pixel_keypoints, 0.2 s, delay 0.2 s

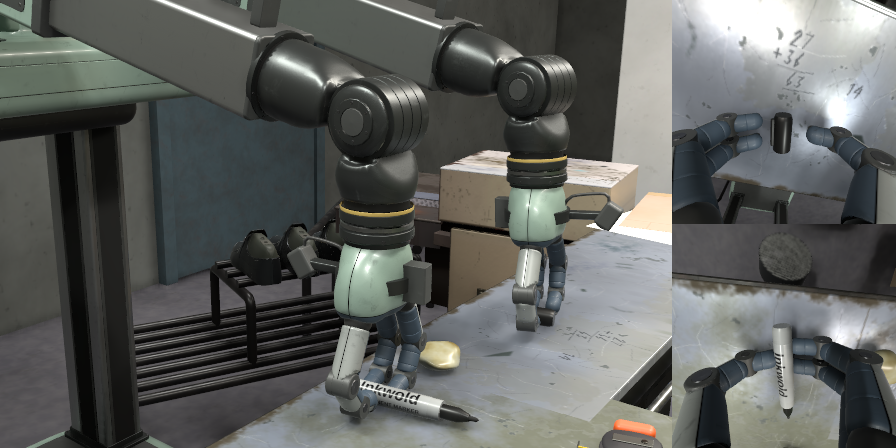R 32 154 684, 0 96 27, 50 -23 84, 10, tips 0 -14 128, 12 13 130, -12 13 130. L 212 103 853, 5 98 21, -41 21 -89, 43, tips 0 31 129, 12 -29 130, -12 -29 130. Camera 327, 0 -96 -26

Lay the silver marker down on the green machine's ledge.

R539570501531777507542763495t500502499i500498499m500498499 L698448493694628495704604491t500500500i500500500m500500500
